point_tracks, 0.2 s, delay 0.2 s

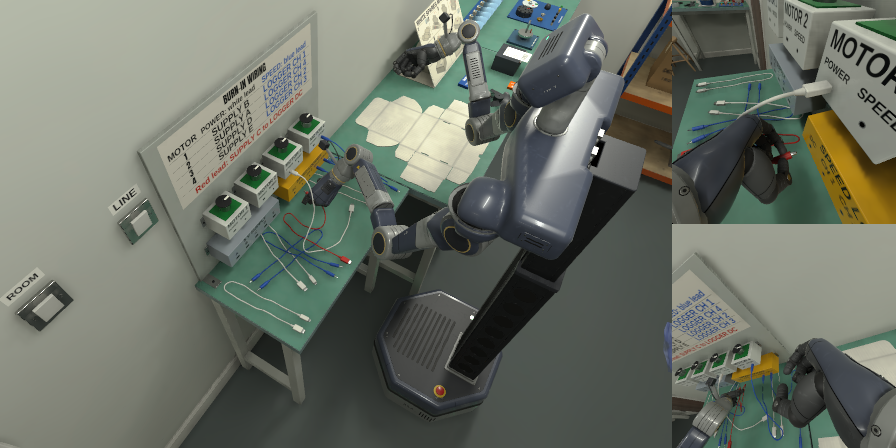R 208 -470 1389, -56 83 -3, -67 -43 61, 6, tips 17 32 106, 18 63 108, 6 43 74, -10 40 66, -21 39 60. L -93 -94 1451, -44 15 88, 52 -76 39, 0, tips 14 -35 106, 19 -54 109, 7 -45 62, -10 -43 56, -22 -42 51. Base. Camera 1216, 2 -59 -81
0: (421.0, 44.8, 1.392)
1: (403.4, 76.5, 1.381)
2: (397.2, 74.7, 1.397)
3: (0.017, 0.032, 0.106)
4: (0.018, 0.063, 0.108)
5: (0.006, 0.043, 0.074)
6: (-0.010, 0.040, 0.066)
7: (-0.021, 0.039, 0.060)
10: (322.1, 186.7, 1.345)
11: (308.7, 192.6, 1.455)
12: (305.4, 197.0, 1.447)
13: (0.014, -0.035, 0.106)
14: (0.019, -0.054, 0.109)
15: (0.007, -0.045, 0.062)
16: (-0.010, -0.043, 0.056)
17: (-0.022, -0.042, 0.051)
base: (0.000, 0.000, 0.000)

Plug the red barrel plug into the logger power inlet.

0: (420.7, 44.9, 1.393)
1: (403.2, 76.6, 1.381)
2: (396.8, 74.8, 1.397)
5: (0.006, 0.044, 0.073)
10: (352.6, 193.3, 1.345)
11: (335.7, 196.2, 1.454)
12: (332.6, 200.7, 1.447)
13: (0.019, -0.050, 0.098)
14: (0.022, -0.040, 0.100)
15: (0.007, -0.045, 0.063)
16: (-0.010, -0.042, 0.056)
